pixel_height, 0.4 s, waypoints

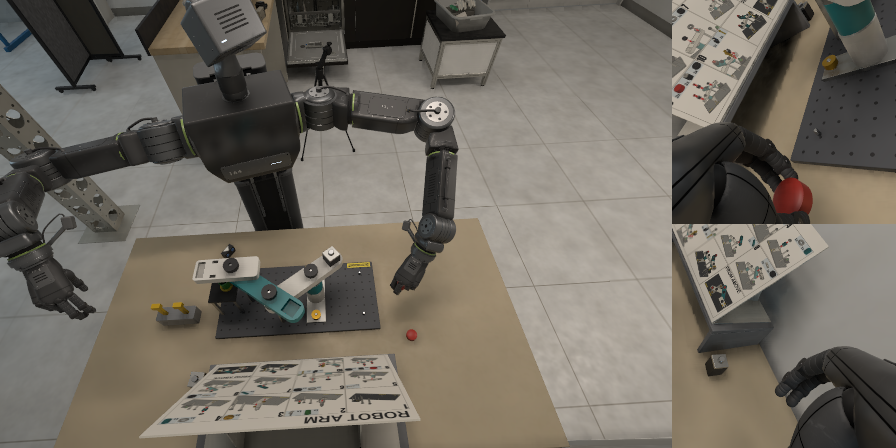R -558 612 254, -1 100 0, 55 1 -84, 50, tips 12 8 105, 20 71 105, 5 70 105, -8 34 55, -18 32 50. L 160 809 372, 0 100 0, 65 0 76, 22, tips 13 -23 104, 20 -57 105, 5 -58 105, -8 -36 47, -18 -35 43. Base. Camera 899, -2 81 59, 100 3 0

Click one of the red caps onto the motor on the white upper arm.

R084299287500500500501t500499500i500501500m500501500r500500500l500500499 L355253206501535501485t502477492i498513496m500511496r500501501l500500500 B500500500
